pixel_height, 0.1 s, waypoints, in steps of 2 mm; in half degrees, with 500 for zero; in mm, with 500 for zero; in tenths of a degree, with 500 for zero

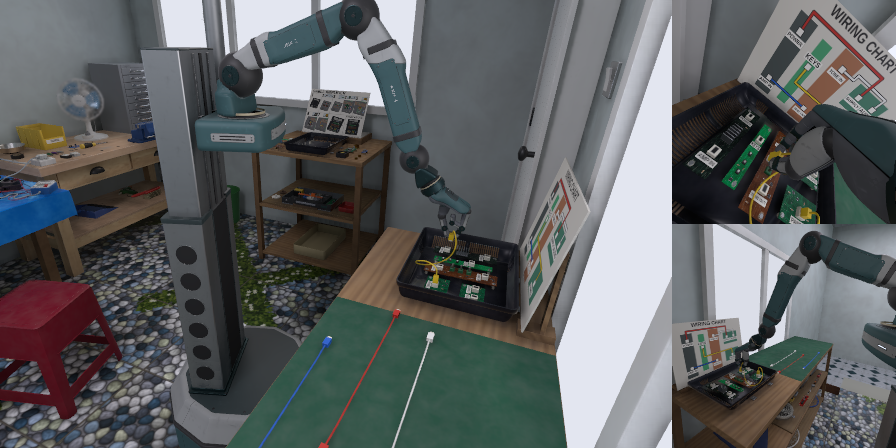R 328 459 948, 6 100 7, 92 -3 -39, 2, tips 15 33 124, 16 56 126, 7 45 63. Base. Camera 1358, 1 42 91, 100 -2 0

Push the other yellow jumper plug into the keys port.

R468241439506508497498t502514496i503485495m500499501 B499500500
